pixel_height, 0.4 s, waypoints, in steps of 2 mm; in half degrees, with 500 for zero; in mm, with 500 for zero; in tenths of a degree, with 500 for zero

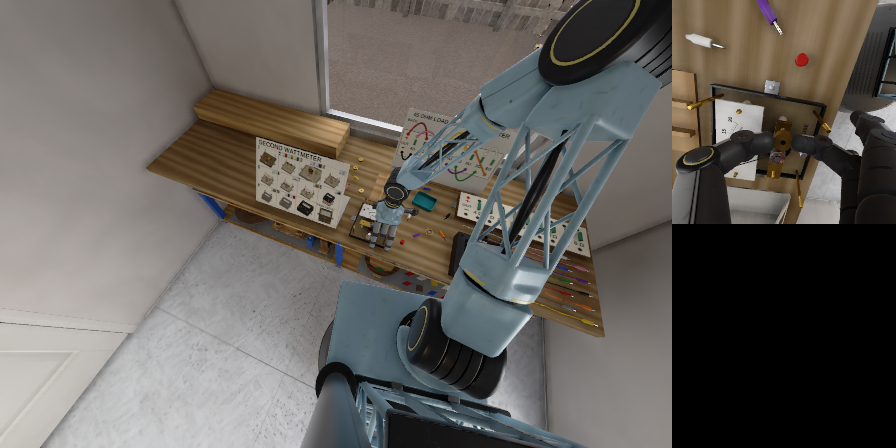R 200 832 460, 0 100 0, -25 0 -97, 19, tips 0 -23 157, 30 95 176, 0 19 160, -30 98 175. Base. Camera 1663, 0 87 49, 100 0 0

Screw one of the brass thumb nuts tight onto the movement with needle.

R382226412500500500485t500505498i500500500m500493497r500500500 B500500500
